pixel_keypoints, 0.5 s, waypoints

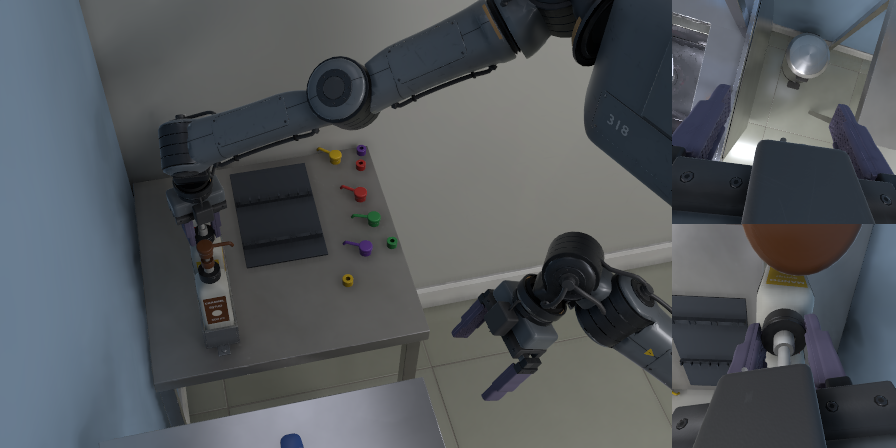R -249 16 1618, 0 62 78, -90 34 -27, 38. L 199 191 1204, -47 66 58, -31 -74 59, 94. Base. Camera 2243, 0 -62 -78

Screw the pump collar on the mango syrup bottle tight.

R358450500384502501349521499 L692625500 B500500500
